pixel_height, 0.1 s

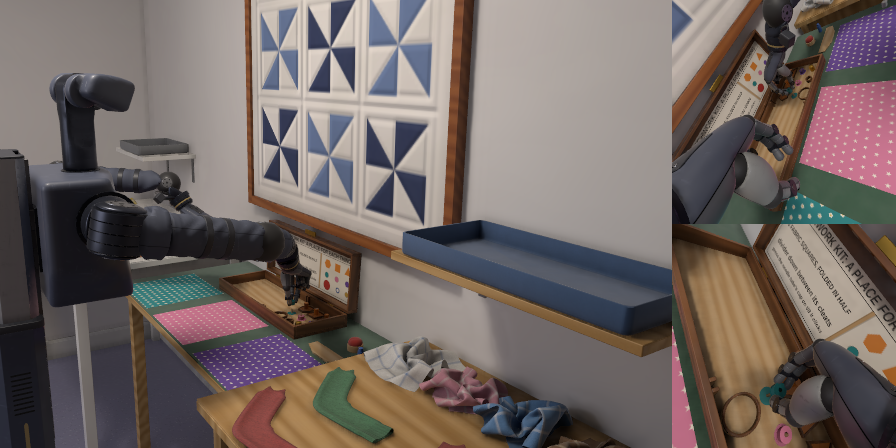R -124 654 1801, 0 100 -1, 30 1 95, 13, tips 16 33 124, 23 61 125, 7 61 125, -10 43 56, -22 42 51. L -408 527 1900, 0 100 0, -98 0 21, 29, tips 14 -25 125, 24 -69 125, 7 -69 125, -10 -40 66, -21 -39 60. Base. Camera 705, 0 23 97, 100 -1 0

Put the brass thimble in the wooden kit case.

R291302041501500499487t501510497i500495498m500496498r500500500l501500500 L200247178500500500501t500500500i500500500m500500500r500500500l500500500 B500500500
